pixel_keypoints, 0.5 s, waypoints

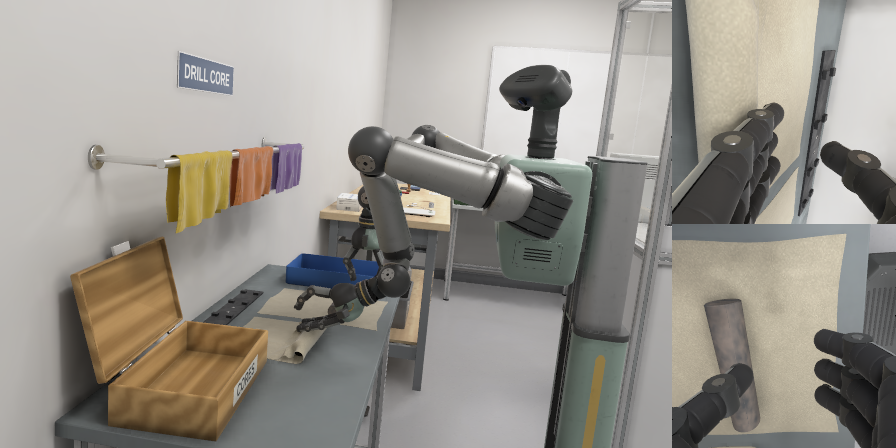R 82 153 1703, -8 98 17, 98 11 -19, 44, tips 0 -32 145, 23 30 147, 0 30 147, -23 30 146. L -70 228 1416, -87 42 26, -44 -89 -5, 30, tips 0 36 142, 23 -9 156, 0 -12 156, -23 -9 155. Base. Camera 534, 7 -98 -17

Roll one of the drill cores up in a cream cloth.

R531517500515575500539579499t500500500i500500500m500500500r500500500 L507612503458624502470655502t500500500i500499499m500496501r500501500 B500500500
